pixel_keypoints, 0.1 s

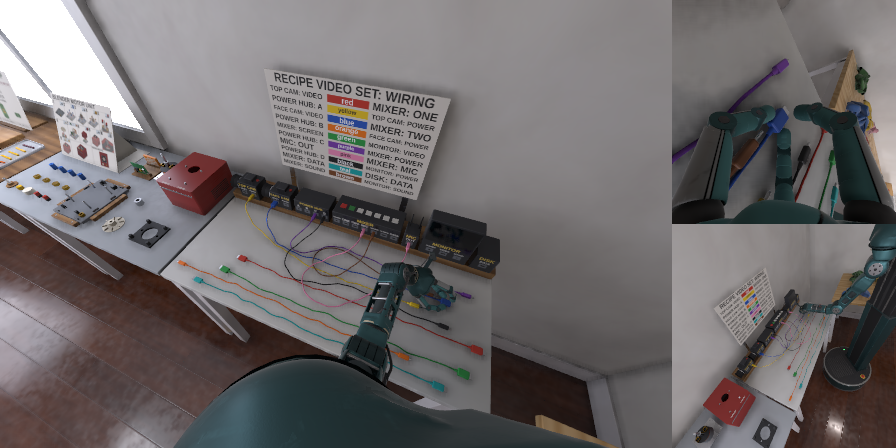R 350 243 806, 79 58 21, -7 42 -91, 27, tips 0 -21 152, 19 11 152, -19 11 152. Base. Head -18 50. Camera 794, 0 -65 -76

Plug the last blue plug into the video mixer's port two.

R580583502605606496609618507t500504500i497498500m503498500 B500500500
